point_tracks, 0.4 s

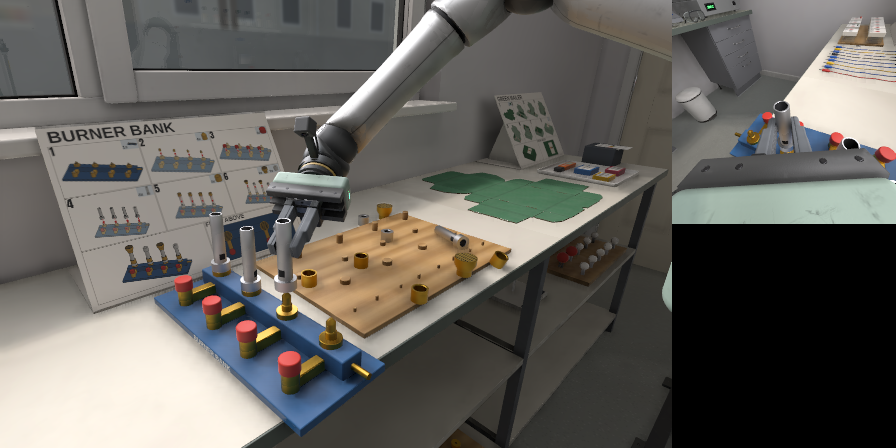R -65 27 524, -28 70 -66, -95 -11 29, 19. Base. Camera 358, 1 -93 -36
0: (314.2, 184.7, 0.602)
1: (299.0, 245.6, 0.518)
2: (271.4, 241.8, 0.529)
base: (0.000, 0.000, 0.000)

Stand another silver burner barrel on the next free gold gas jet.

0: (314.7, 191.3, 0.606)
1: (293.0, 251.9, 0.524)
2: (278.7, 249.9, 0.530)
